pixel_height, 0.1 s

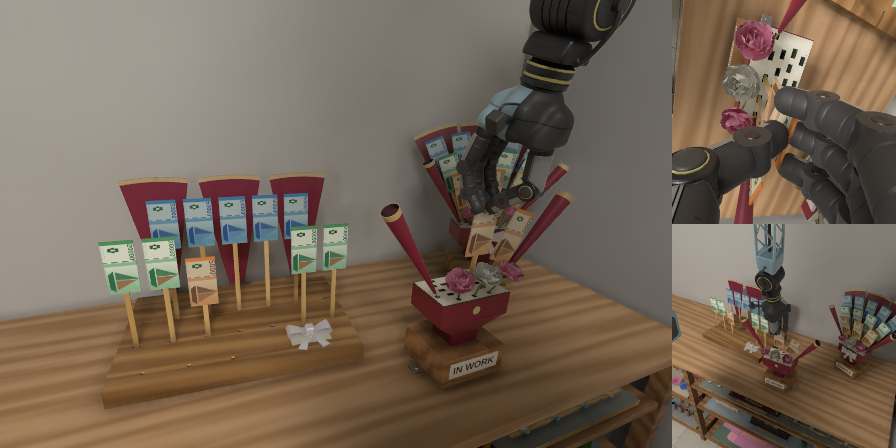R 252 150 563, -12 96 26, -59 -28 76, 0, tips 0 -8 174, 30 1 175, 0 12 178, -30 5 177. Base. Camera 490, 1 33 94, 100 -3 0

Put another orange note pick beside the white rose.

R489203332500500500500t500508497i500500500m500483492r500496498
